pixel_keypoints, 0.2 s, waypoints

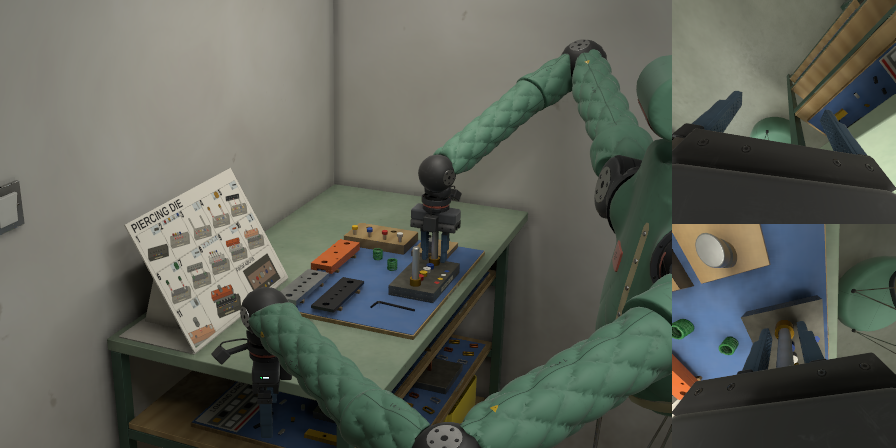R 238 76 2337, 1 93 36, 91 14 -40, 36. L -124 351 1792, 1 94 35, 0 -35 94, 110. Base. Camera 960, 0 -94 -35

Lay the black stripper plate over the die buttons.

R598466497586534497608539497 B500500500
